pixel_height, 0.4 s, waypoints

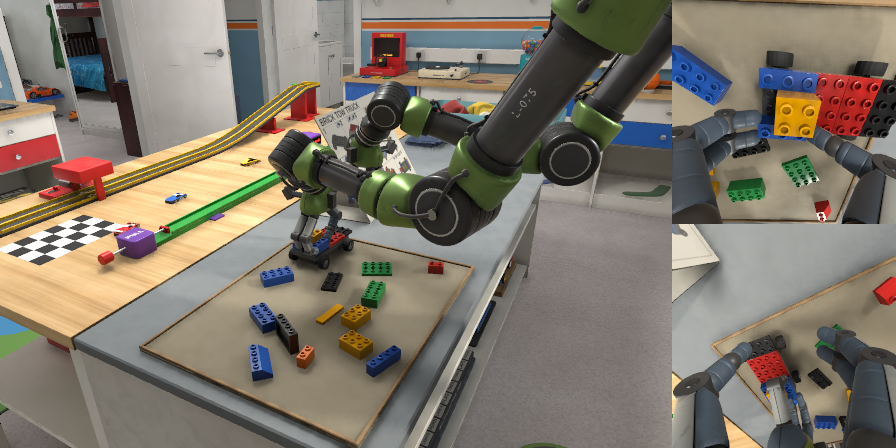R 54 415 1029, 0 100 0, 64 0 -77, 72, tips 0 -45 145, 12 44 147, -12 44 147. L -48 484 946, -1 100 1, 56 0 83, 43, tips 0 30 129, 12 -30 131, -12 -31 131. Base. Camera 533, -1 41 91, 100 3 0

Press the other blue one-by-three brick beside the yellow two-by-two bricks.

R364201118500500500501t500501500i500500500m500500500 L319244054500500500501t500501500i500499500m500499500 B500500500
